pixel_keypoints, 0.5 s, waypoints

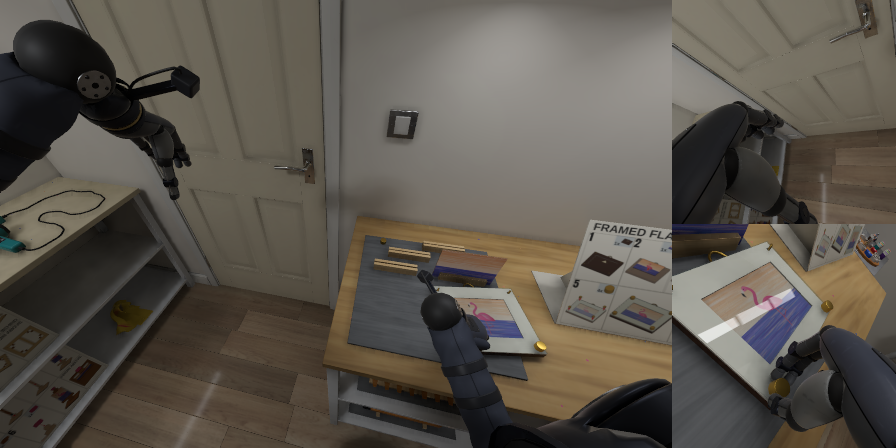R 301 294 633, 0 75 66, 99 -10 12, 14, tips 15 32 124, 24 60 125, 6 62 125, -10 43 56, -22 42 51. L -295 -91 471, 0 75 66, 29 64 -72, 96, tips 15 12 123, 21 -106 124, 4 -106 125, -13 -107 122, -28 -104 102. Base. Camera 686, 0 -75 -66

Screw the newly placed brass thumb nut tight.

R636637496613682482624664510t500494500i500507500m500506500r500499501l500500501 L311326499 B500500500
